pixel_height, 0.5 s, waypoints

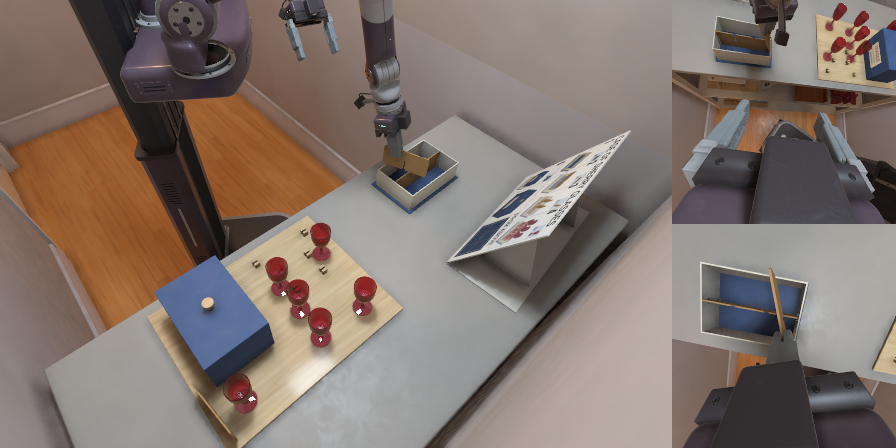R 168 702 788, 26 96 -14, -47 0 -89, 2. L -42 544 997, 31 73 -61, -83 -11 -54, 94. Base. Camera 845, 1 79 61, 100 -1 0

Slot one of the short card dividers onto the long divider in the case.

R406145135501541500498 L317051301500500500500 B500500500
